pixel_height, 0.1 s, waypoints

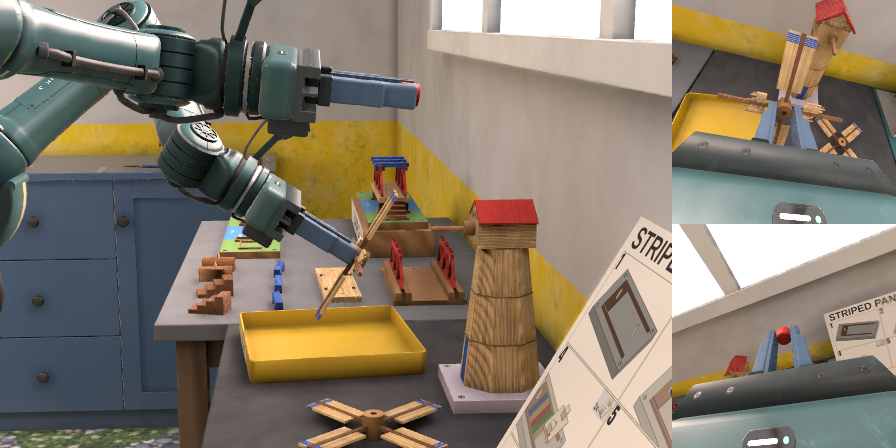R 56 61 911, 99 11 4, 2 11 -99, 19. L 8 260 1185, 84 54 3, 3 1 -100, 21. Camera 420, 0 19 98, 100 1 0

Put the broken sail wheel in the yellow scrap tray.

R400092359500500500481 L336253150499500520479
